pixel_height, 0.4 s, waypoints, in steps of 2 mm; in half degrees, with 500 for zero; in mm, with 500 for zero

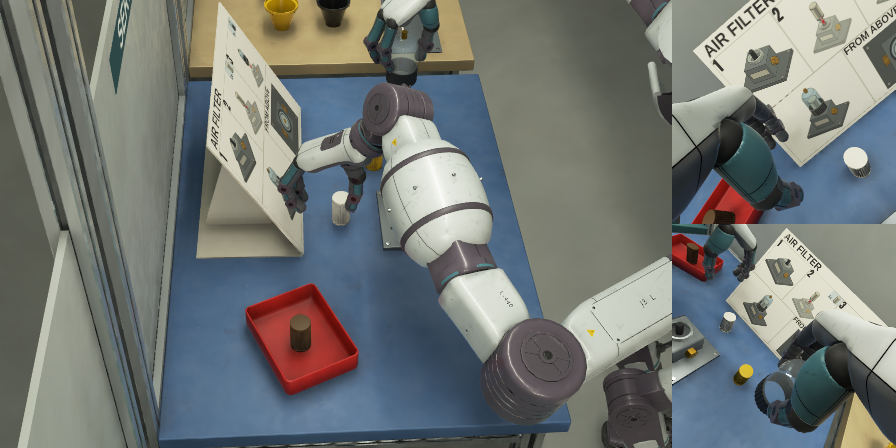R 139 1061 1489, 0 100 0, -92 0 -39, 46, tips 21 24 153, 30 90 154, 6 91 155. L -4 1144 1188, 1 100 0, 99 -1 -15, 64, tips 21 -16 154, 30 -100 155, 5 -100 154. Camera 2126, 1 71 70, 100 -1 0

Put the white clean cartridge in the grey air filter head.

R403056532500500500485t504535490i499478494m501487496 L336175480499495500501t500500500i500500500m500500500
